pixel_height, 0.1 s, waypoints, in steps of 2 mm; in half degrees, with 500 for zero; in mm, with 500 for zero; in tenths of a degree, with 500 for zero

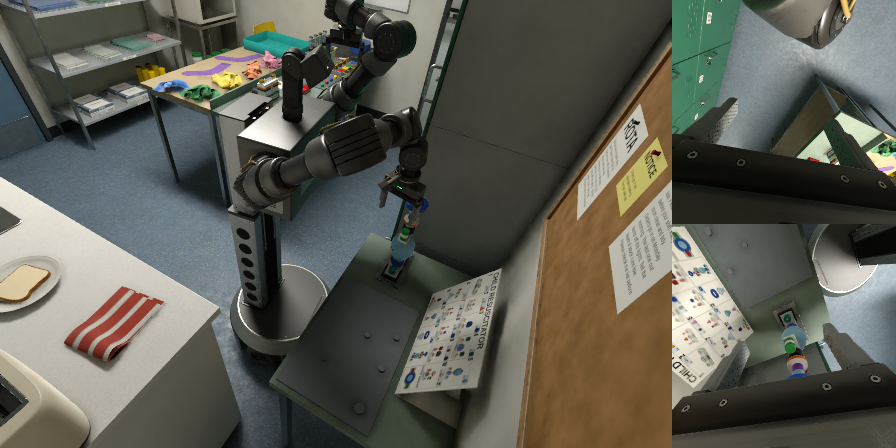R 245 662 753, 1 100 0, -76 0 65, 94. L 68 445 1335, 0 99 16, -97 -4 24, 110. Base. Camera 1807, 6 69 72, 100 -9 0

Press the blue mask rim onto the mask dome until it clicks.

done
